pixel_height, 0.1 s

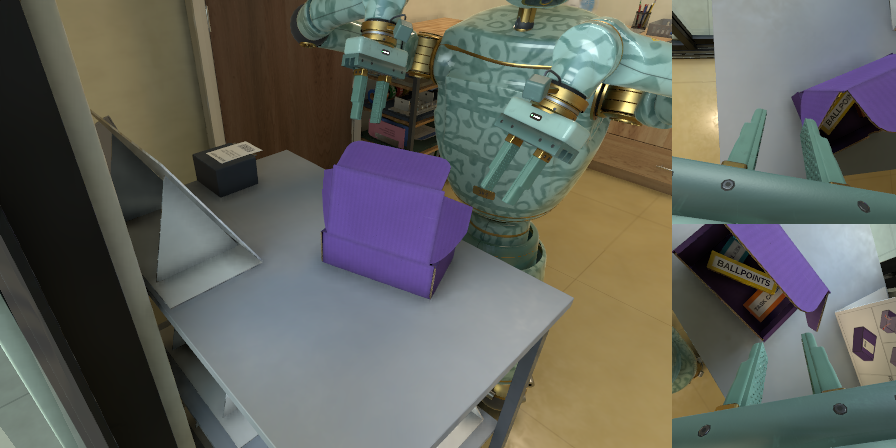R 55 278 776, -16 91 -38, -81 -34 -48, 35. L 241 314 566, -45 87 -19, -44 -3 90, 35. Base. Camera 534, 0 55 83, 100 0 0

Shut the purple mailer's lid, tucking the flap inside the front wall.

R349117248484514490500 L495178217482510506500 B500500500
